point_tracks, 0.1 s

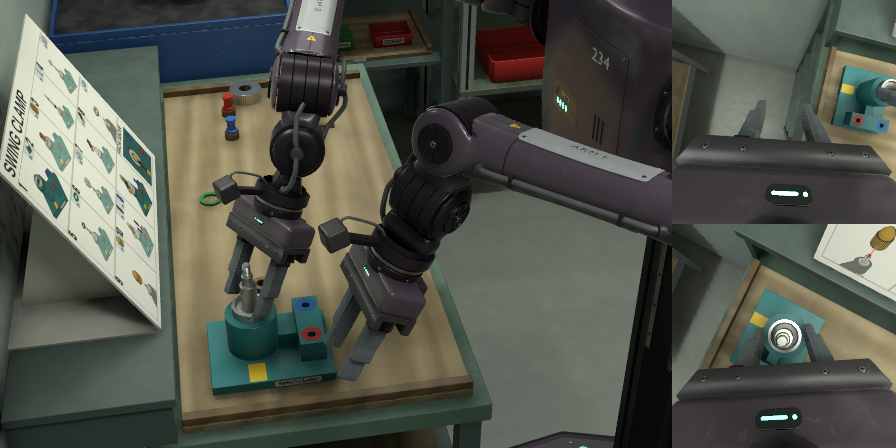R -112 92 1419, -31 90 29, -66 -43 62, 52. L 8 141 1211, -42 81 41, -29 -55 78, 46. Base. Camera 1010, -3 -81 -58
0: (275.2, 209.7, 1.384)
1: (264.7, 307.9, 1.397)
2: (230.9, 281.8, 1.442)
10: (391.1, 264.8, 1.162)
11: (333.7, 332.4, 1.237)
12: (351.4, 371.3, 1.185)
base: (0.000, 0.000, 0.000)

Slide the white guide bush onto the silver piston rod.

0: (275.3, 210.1, 1.385)
1: (266.0, 309.2, 1.396)
2: (229.8, 281.2, 1.444)
10: (391.0, 264.9, 1.161)
11: (333.7, 332.4, 1.237)
12: (351.5, 371.4, 1.185)
